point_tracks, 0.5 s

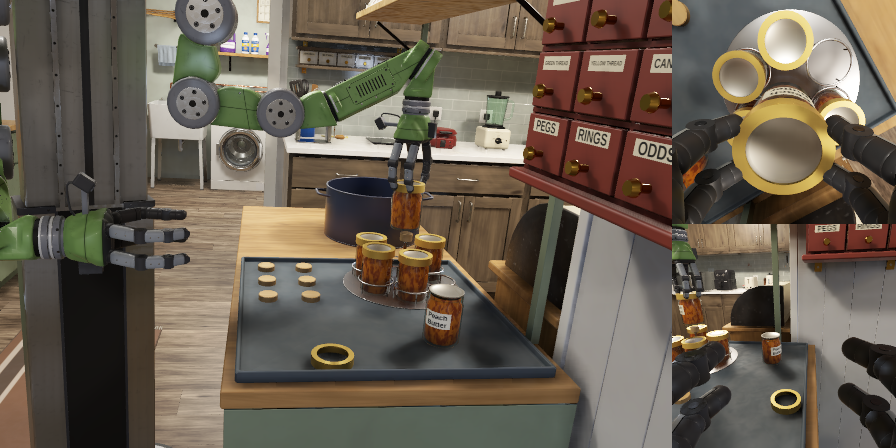R -228 17 818, 96 -1 28, 27 28 -92, 81, tips 18 -48 146, 18 48 146, -18 48 146, -18 -49 147. L 160 -91 1238, -6 96 26, 49 -20 85, 54, tips 19 35 146, 18 -35 146, -18 -36 146, -18 35 146. Base. Camera 485, 7 -96 -27
0: (87.7, 236.0, 0.784)
1: (177.0, 225.0, 0.864)
2: (178.0, 245.5, 0.771)
3: (0.018, -0.048, 0.146)
4: (0.018, 0.048, 0.146)
5: (-0.018, 0.048, 0.146)
6: (-0.018, -0.049, 0.147)
10: (413.2, 126.6, 1.207)
11: (414.1, 179.5, 1.270)
12: (401.3, 184.1, 1.207)
13: (0.019, 0.035, 0.146)
14: (0.018, -0.035, 0.146)
15: (-0.018, -0.036, 0.146)
16: (-0.018, 0.035, 0.146)
base: (0.000, 0.000, 0.000)

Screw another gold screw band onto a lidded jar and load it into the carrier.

0: (87.2, 236.3, 0.783)
1: (176.5, 225.0, 0.863)
2: (177.6, 245.6, 0.771)
4: (0.018, 0.049, 0.146)
5: (-0.018, 0.049, 0.146)
6: (-0.018, -0.048, 0.147)
10: (405.6, 132.8, 1.295)
11: (398.0, 181.5, 1.356)
12: (403.8, 186.7, 1.299)
13: (0.018, 0.009, 0.138)
14: (0.021, 0.002, 0.133)
15: (-0.015, 0.001, 0.133)
16: (-0.015, -0.002, 0.133)
